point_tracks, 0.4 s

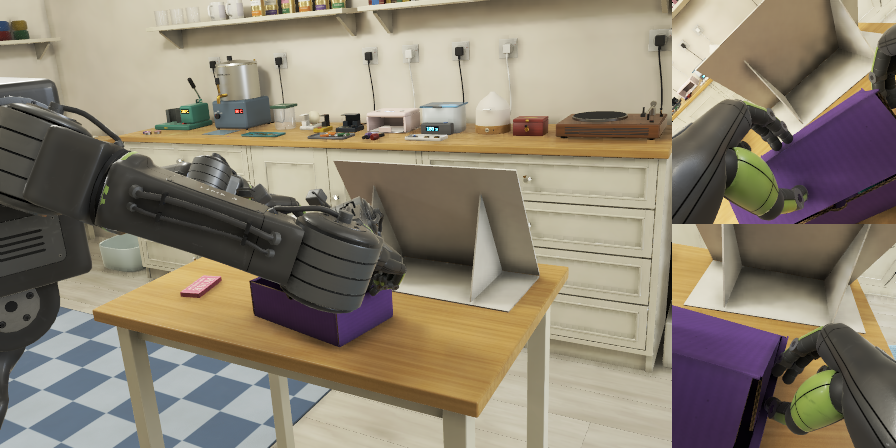R 50 116 1139, -21 78 58, 74 -26 62, 22, tips 16 28 124, 24 66 126, 7 65 126, -10 40 66, -22 39 60. L -81 43 1183, 26 85 45, -64 50 -58, 47, tips 15 -16 124, 24 -78 126, 7 -78 125, -10 -40 66, -21 -39 59. Base. Camera 1335, -8 -95 -29
0: (380.2, 236.3, 1.069)
1: (354.4, 292.3, 1.126)
2: (371.2, 284.7, 1.152)
3: (0.016, 0.028, 0.124)
4: (0.024, 0.066, 0.126)
5: (0.007, 0.065, 0.126)
6: (-0.010, 0.040, 0.066)
7: (-0.022, 0.039, 0.060)
10: (271.5, 189.5, 1.128)
11: (278.5, 256.4, 1.163)
12: (303.3, 237.2, 1.202)
13: (0.015, -0.016, 0.124)
14: (0.024, -0.078, 0.126)
15: (0.007, -0.078, 0.125)
16: (-0.010, -0.040, 0.066)
17: (-0.021, -0.039, 0.059)
base: (0.000, 0.000, 0.000)

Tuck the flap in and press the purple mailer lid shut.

0: (379.9, 239.0, 1.071)
1: (354.5, 294.9, 1.128)
2: (371.2, 287.3, 1.154)
3: (0.013, 0.029, 0.124)
7: (-0.021, 0.039, 0.060)
10: (273.8, 205.6, 1.138)
11: (287.1, 268.2, 1.184)
12: (309.6, 245.6, 1.219)
15: (0.007, -0.077, 0.125)
